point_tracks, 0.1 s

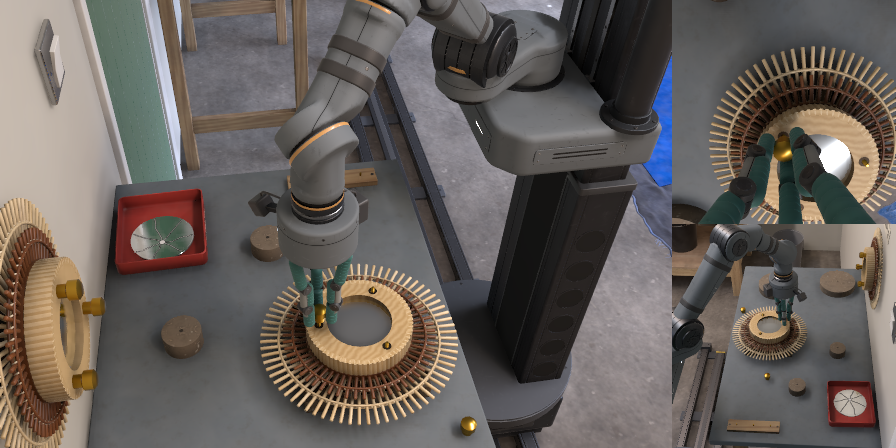R -23 122 991, -1 72 69, -18 -68 71, 20. Camera 886, 0 -72 -69
0: (317.5, 250.3, 0.908)
1: (320.7, 321.2, 0.977)
2: (316.2, 299.3, 1.005)

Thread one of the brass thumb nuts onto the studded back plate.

0: (317.6, 253.2, 0.912)
1: (320.1, 321.3, 0.983)
2: (316.6, 304.1, 1.006)
